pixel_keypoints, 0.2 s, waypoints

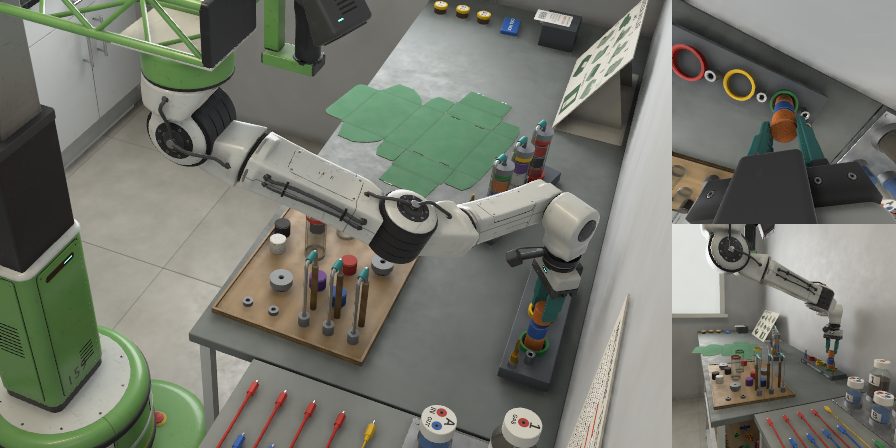R 406 163 1661, -6 76 65, 23 64 -73, 35. Base. Camera 2121, 6 -76 -65

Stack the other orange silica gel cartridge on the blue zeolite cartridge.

R719560503700613502711640504 B500500500
